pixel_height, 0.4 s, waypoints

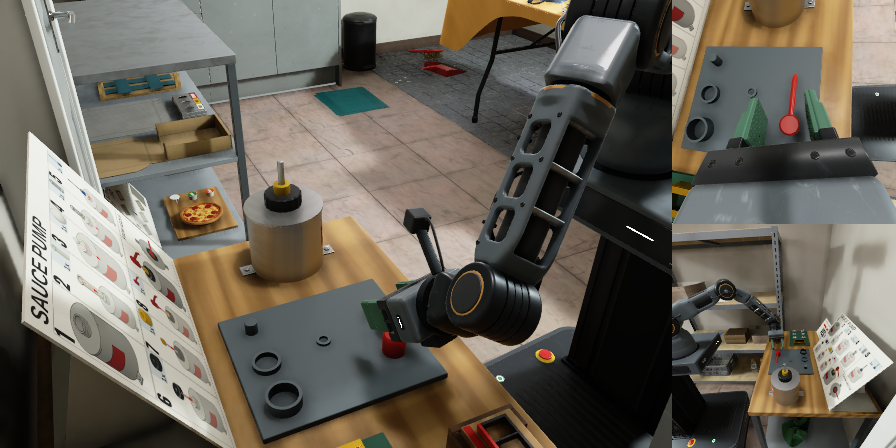R 63 493 581, -48 57 67, 81 -2 59, 48. Camera 577, -1 54 84, 100 2 0

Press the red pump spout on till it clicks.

R390307080500500500500
